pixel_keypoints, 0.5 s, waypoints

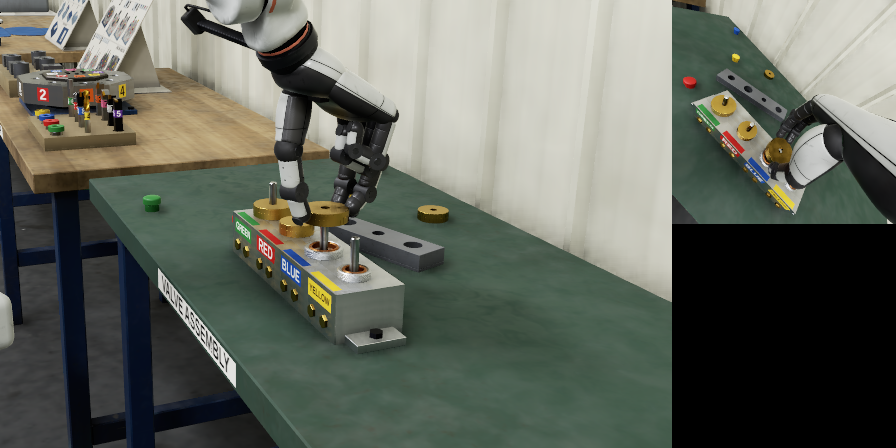R -12 -26 1058, -4 95 31, 73 -18 65, 48, tips 22 31 176, 34 100 178, 9 100 178, -14 60 80, -31 60 72. Base. Camera 1275, 3 -95 -31

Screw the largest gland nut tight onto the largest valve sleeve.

R491329504471486509504475500t500515497i499491498m500493498r500500500l501500500 B500500500
